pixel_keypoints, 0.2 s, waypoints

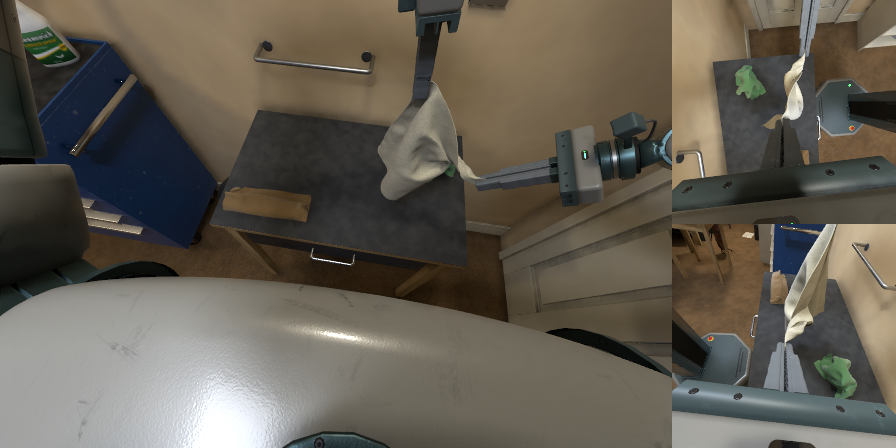R 308 -86 518, -70 8 71, 28 -88 38, 2. L 146 -233 427, 17 43 89, -11 90 -42, 2. Base. Camera 1471, 0 -41 -91

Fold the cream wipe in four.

R698431563626445532627429535 L600150473586286483586277479 B500500500
